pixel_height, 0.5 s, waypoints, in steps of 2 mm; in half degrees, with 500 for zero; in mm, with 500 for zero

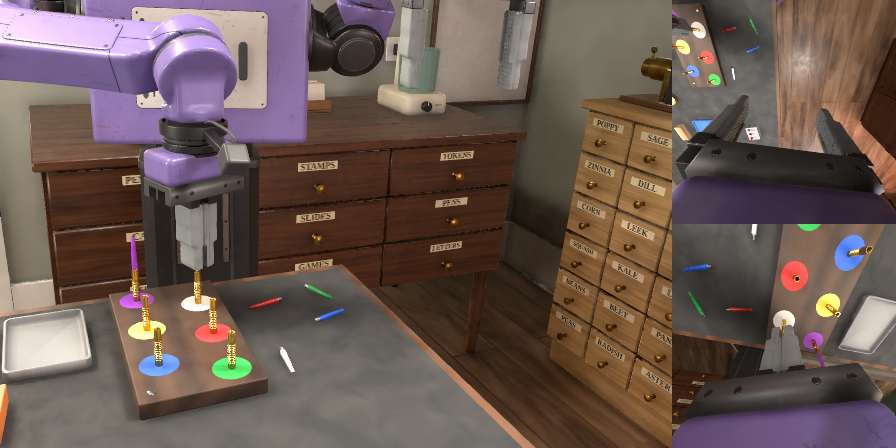R -140 300 667, 0 100 0, -68 0 -73, 4. L 128 88 660, 0 100 0, 97 0 22, 94. Camera 1179, 2 36 93, 100 -5 0

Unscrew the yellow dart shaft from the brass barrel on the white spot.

R196253440500493500512 L459074546
